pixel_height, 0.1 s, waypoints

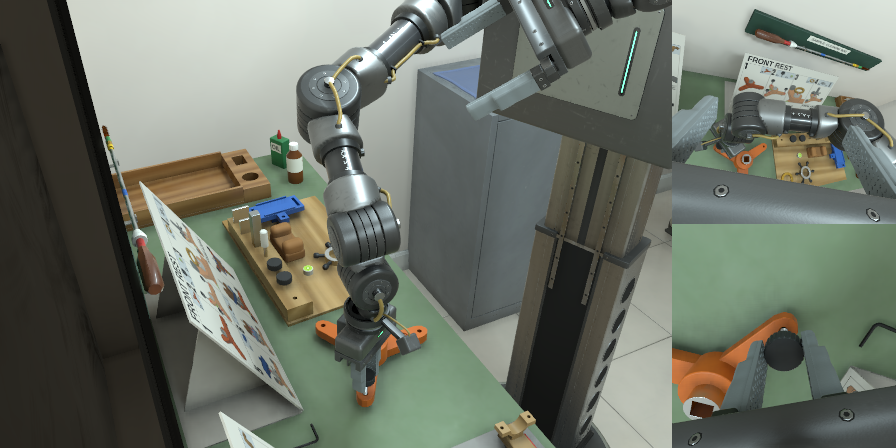R 33 772 701, 0 100 1, -54 0 -84, 31. L 141 252 678, -82 56 10, -12 -34 93, 110. Base. Camera 843, -1 56 83, 100 2 0

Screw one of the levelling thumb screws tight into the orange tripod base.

R365381057499500499490 L464069590 B499500500
